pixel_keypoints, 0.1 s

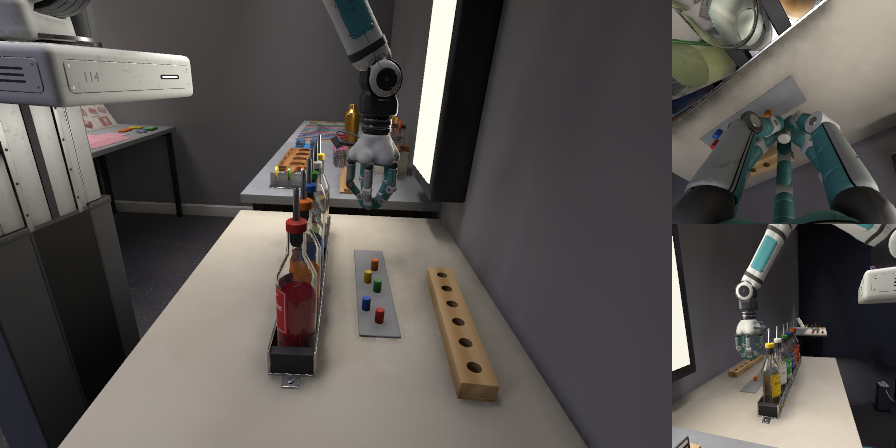R 76 -50 784, -4 92 39, 100 3 3, 10, tips 0 -13 146, 12 -4 145, 7 11 146, -7 11 146, -12 -4 146. Base. Camera 401, 4 -92 -39

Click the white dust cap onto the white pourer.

R538346474528432476537432476t500511494i488504492m492488491r507488492l513505492 B500500500
